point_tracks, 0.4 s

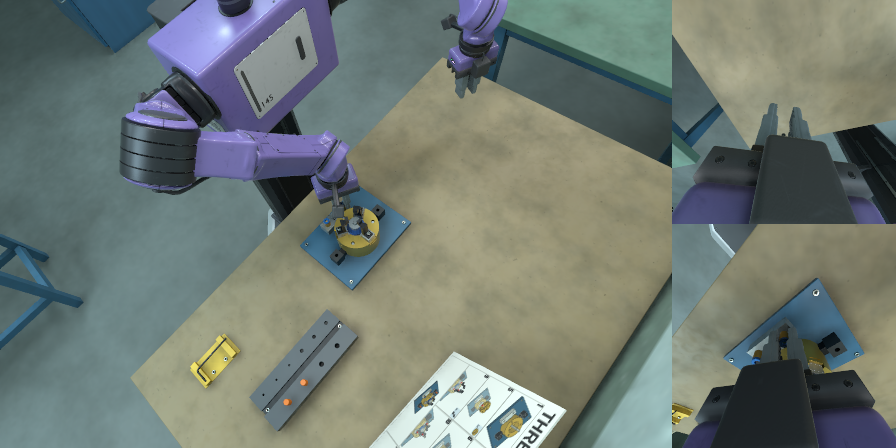R 14 -49 958, 15 41 90, 94 -34 0, 14. L 314 -327 952, 15 41 90, -92 38 -2, 20. Base. Camera 898, -15 -41 -90
0: (332.9, 177.3, 0.850)
1: (334.1, 205.2, 0.958)
2: (347.1, 200.5, 0.958)
10: (473.2, 47.1, 0.844)
11: (457.4, 90.7, 0.951)
12: (472.6, 84.5, 0.952)
base: (0.000, 0.000, 0.000)

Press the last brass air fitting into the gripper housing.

0: (332.9, 178.1, 0.853)
1: (336.8, 204.9, 0.961)
2: (344.6, 202.1, 0.961)
10: (473.1, 47.1, 0.844)
11: (457.3, 90.6, 0.951)
12: (472.5, 84.4, 0.952)
